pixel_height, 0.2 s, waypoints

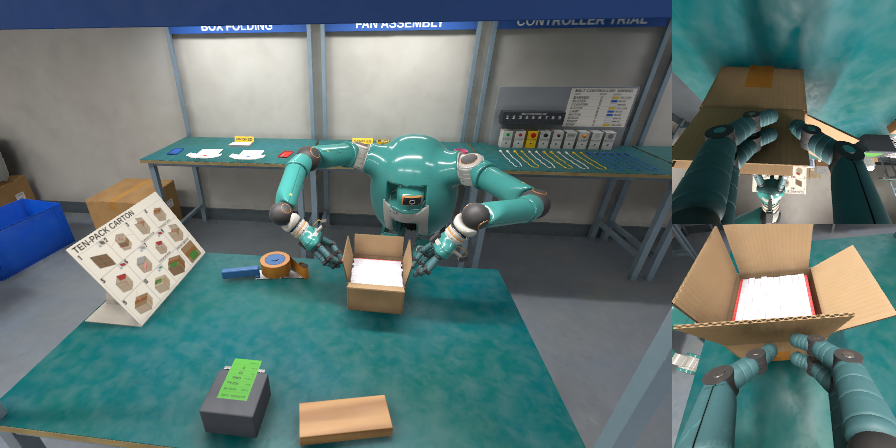R 4 621 939, 75 65 -11, -15 1 -99, 13, tips 0 -16 146, 12 14 147, -12 14 146. L 238 615 872, -57 81 10, -16 1 -99, 13, tips 0 15 146, 12 -14 147, -12 -15 146. Base. Camera 765, -1 46 89, 100 1 0

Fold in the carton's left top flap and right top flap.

R341258147500501500501t500500500i500499500m500500501 L414268153501501499499t500500500i500500500m500500500 B500500500
